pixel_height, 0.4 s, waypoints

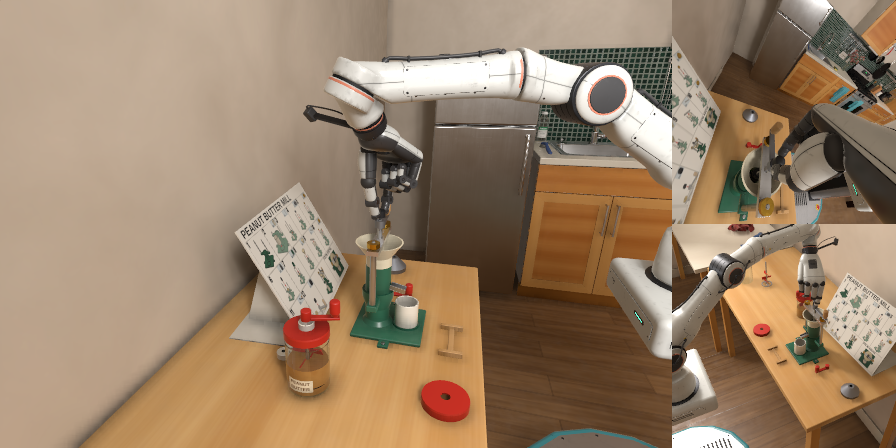R 95 277 865, 0 100 1, 62 0 78, 6, tips 22 47 177, 23 85 178, 9 65 89, -14 61 79, -31 60 72. Base. Camera 568, 0 34 94, 100 1 0

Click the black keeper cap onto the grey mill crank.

R380206293499500499494t501510498i500491497m500500500r500500500l501499501 B500500500
